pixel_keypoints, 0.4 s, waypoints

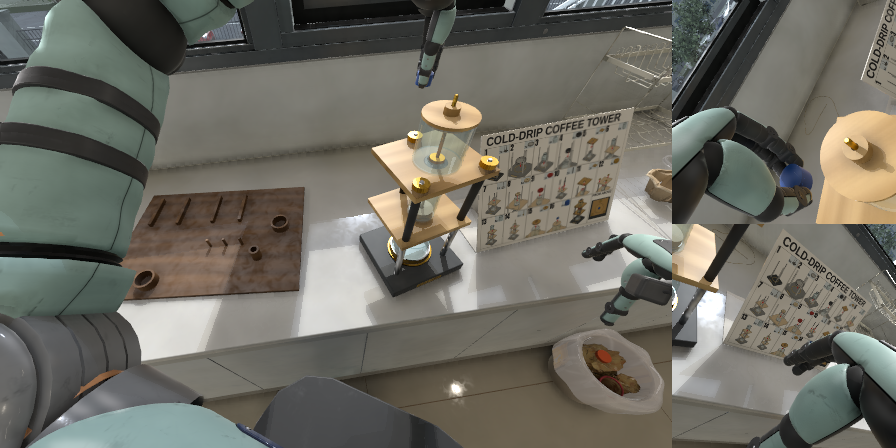R 354 79 345, 4 64 77, 38 -72 58, 81, tips 13 -10 103, 18 89 104, 3 90 105. L 126 -211 364, 3 65 76, -29 73 -61, 14, tips 12 -24 104, 20 -50 106, 6 -51 105. Base. Head 22 45. Camera 1384, -4 -64 -77

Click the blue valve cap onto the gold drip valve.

R852502500772639500754542500t500500500 L664114484625281502626273478t501488497i499506498m500506498 B500500500
